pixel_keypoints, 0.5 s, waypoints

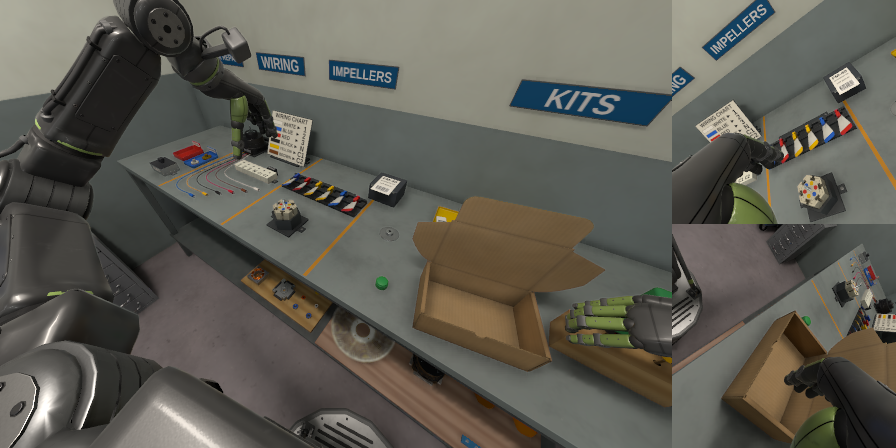R 450 195 349, 26 56 78, -89 -17 42, 96, tips 15 -12 123, 21 106 124, 4 106 125, -13 107 122, -28 104 102. L -169 -175 476, 0 73 68, -38 63 -68, 96, tips 15 12 123, 21 -106 124, 4 -106 125, -13 -107 122, -28 -104 102. Base. Head 22 43. Camera 572, 0 -73 -68

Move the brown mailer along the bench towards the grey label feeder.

R864670492845713495739666495t500500500i500500500r500500500 L404276490403393492436361493 B512521532
